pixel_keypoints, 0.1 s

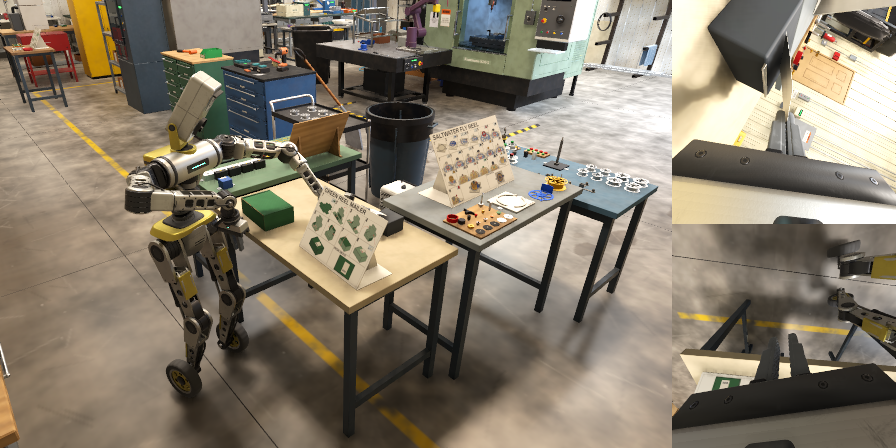R -368 86 1771, 10 82 57, -86 -22 46, 14. L 147 -63 2184, 96 25 -10, 21 -92 -32, 0. Base. Camera 1120, 0 -88 -48

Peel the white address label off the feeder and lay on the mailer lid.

R395494500406534500399531500 L496456503521463499520469499 B500500500
